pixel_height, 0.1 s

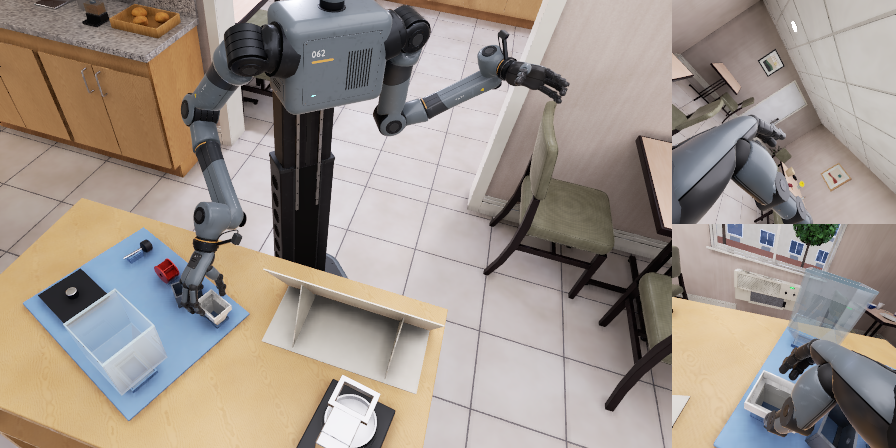R -256 1018 665, 28 94 -22, -62 0 -78, 58, tips 17 10 124, 27 84 125, 6 86 124, -13 41 66. L 583 585 1092, -16 -13 -98, -99 -1 16, 96, tips 17 13 122, 29 -106 123, 6 -107 125, -18 -107 121. Base. Camera 1105, 5 73 68, 100 -7 0

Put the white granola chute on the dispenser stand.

R211301077500500500495t500501499i500496500m500496500r500500501 L540083520 B500500500
